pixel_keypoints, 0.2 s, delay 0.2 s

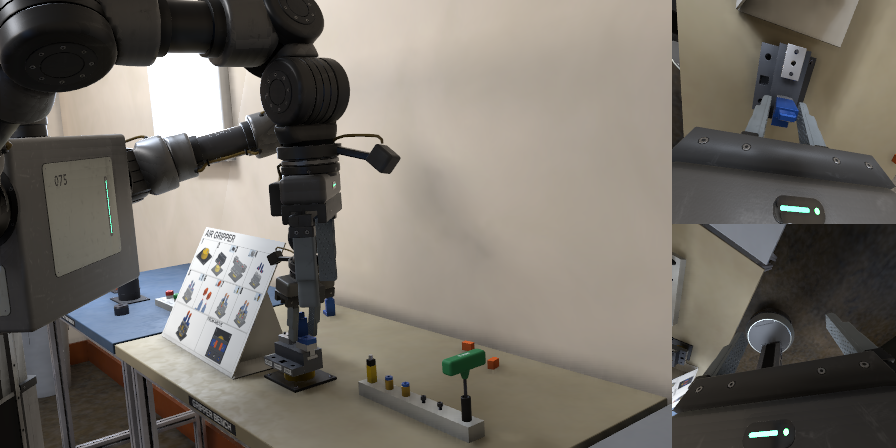R -19 64 773, 7 99 14, -15 15 -98, 110. L -66 214 1386, -6 95 31, 80 -14 59, 36. Base. Camera 500, -7 -99 -14

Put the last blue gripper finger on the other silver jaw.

R474424500 L468543495 B500500500
